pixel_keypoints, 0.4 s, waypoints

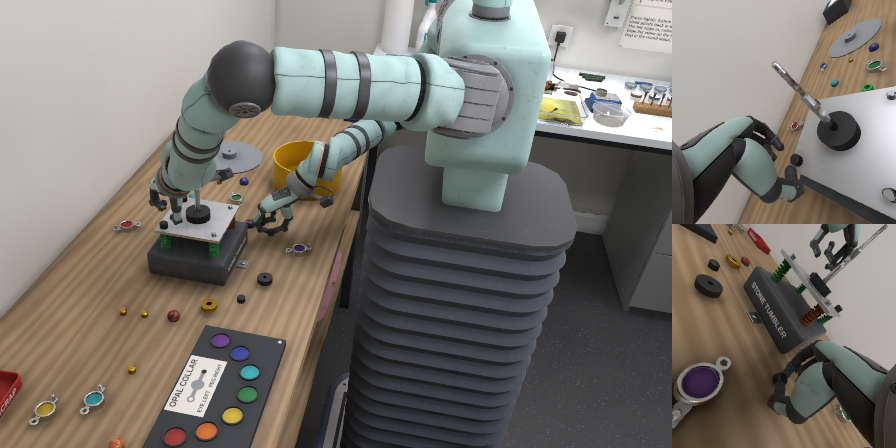R -143 20 1385, -14 82 55, -97 0 -26, 3, tips 16 30 90, 15 52 91, 5 38 52. L -321 -14 1196, -11 79 60, 70 49 -51, 14, tips 14 -21 90, 14 -59 91, 5 -36 62. Base. Camera 822, 7 -82 -57

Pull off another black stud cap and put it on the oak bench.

R440449503439517503432517504t501509496i501492496m500500500 L323406505332493503320477505t500500500i500500500m500500500 B500500500
